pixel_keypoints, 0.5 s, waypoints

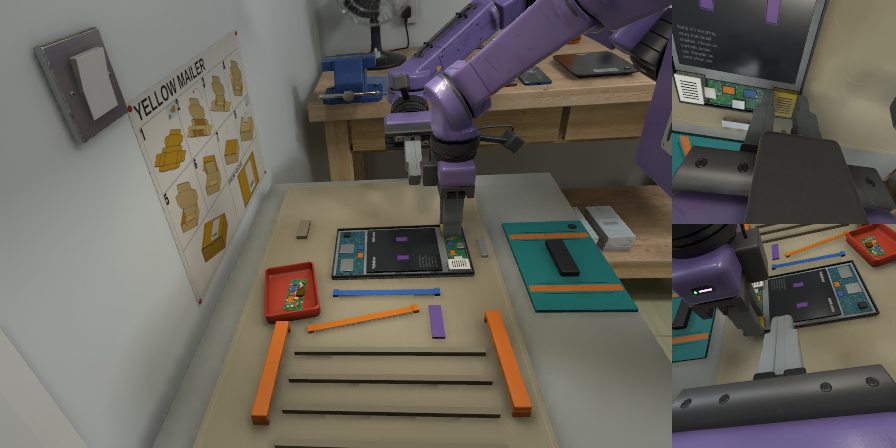R 133 -83 756, -2 87 -49, -99 4 12, 0. L 186 -1 725, 9 83 55, 7 -55 83, 23. Base. Camera 449, -10 -83 -55

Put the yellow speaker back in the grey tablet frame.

R572346502582425502570426502 L616393496612489484613499510 B500500500
